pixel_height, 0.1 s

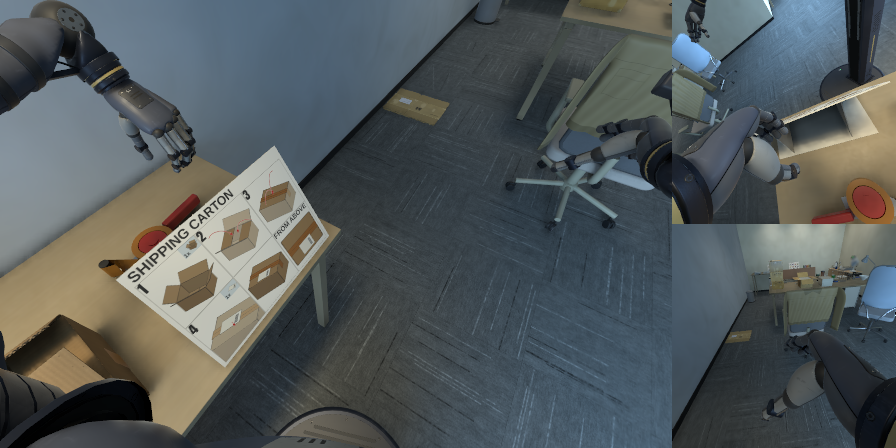R 405 323 402, -28 73 63, 82 -17 55, 96, tips 15 -13 123, 21 105 125, 4 106 126, -13 107 122, -28 105 102. L -332 391 454, -11 99 0, -94 -11 33, 51, tips 15 -14 124, 21 -79 125, 4 -80 125, -12 -81 122, -28 -82 109. Base. Head 12 53. Camera 734, 0 79 61, 100 0 0

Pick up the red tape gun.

R583147411t500500500i500501499m500500500r500500500l500500500 L162158343t500500500i500500500m500500500r500500500l500500500 B561501530
